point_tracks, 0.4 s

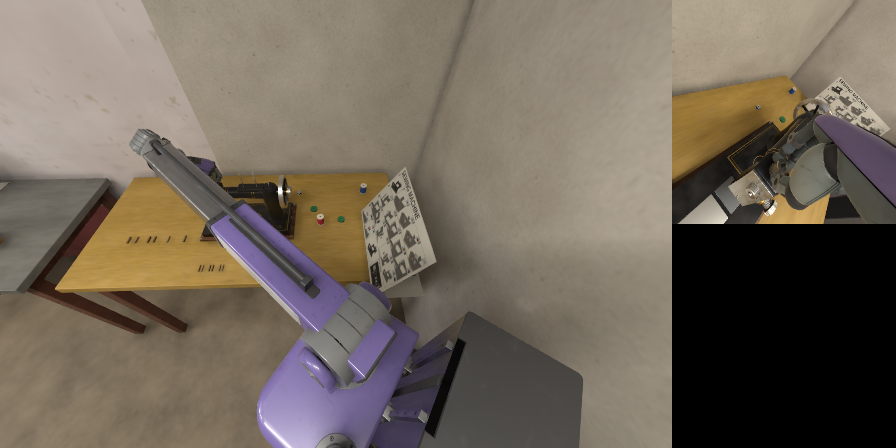R -464 -156 910, 0 61 79, 95 -24 19, 9, tips 14 36 121, 24 61 122, 5 59 122, -8 28 64, -17 31 56. Base. Head -55 52. Camera 1669, 0 -61 -79
0: (197.5, 154.9, 0.815)
1: (207.8, 182.3, 0.907)
2: (215.8, 180.7, 0.912)
3: (0.014, 0.036, 0.121)
4: (0.024, 0.061, 0.122)
5: (0.005, 0.059, 0.122)
6: (-0.008, 0.028, 0.064)
7: (-0.017, 0.031, 0.056)
base: (0.000, 0.000, 0.000)
head: (-0.958, 0.908)

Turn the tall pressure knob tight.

0: (197.6, 154.5, 0.815)
1: (209.1, 181.8, 0.907)
2: (214.7, 180.8, 0.911)
3: (0.014, 0.043, 0.118)
4: (0.023, 0.058, 0.121)
5: (0.006, 0.055, 0.121)
6: (-0.008, 0.028, 0.063)
7: (-0.017, 0.031, 0.057)
